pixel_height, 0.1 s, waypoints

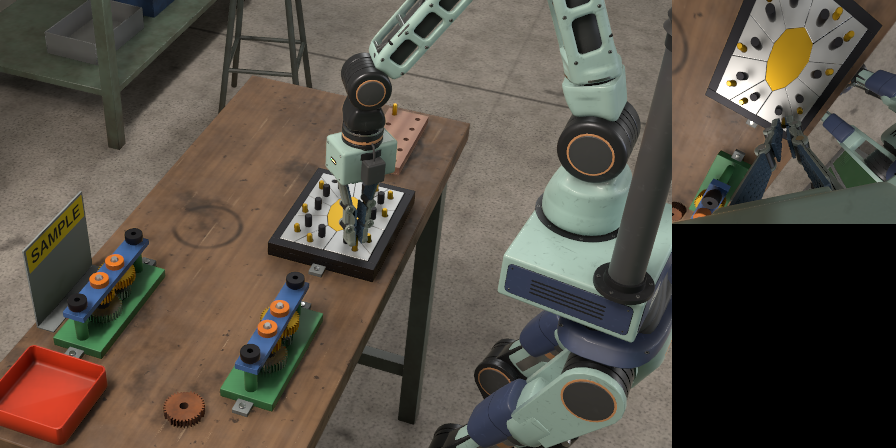R 68 1058 1334, -1 100 0, 89 1 45, 9. Base. Camera 1126, 2 62 79, 100 -3 0

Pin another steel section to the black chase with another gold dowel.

R355233062501500499508 B500500500
